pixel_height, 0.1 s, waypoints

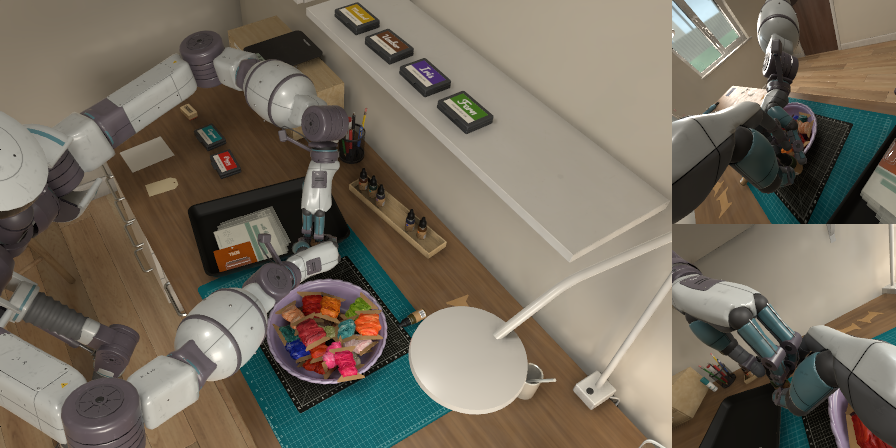R -47 1189 975, -7 52 85, 100 0 9, 9, tips 23 36 153, 24 75 155, 9 56 79. L -50 1146 985, -1 100 0, 2 0 100, 28, tips 21 -34 153, 34 -82 154, 9 -82 154. Camera 1359, 0 76 65, 100 0 0

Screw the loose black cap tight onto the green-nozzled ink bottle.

R316239170500500500491t506537486i507464484m500499501 L314225211500501500483t500490500i500509500m500510500
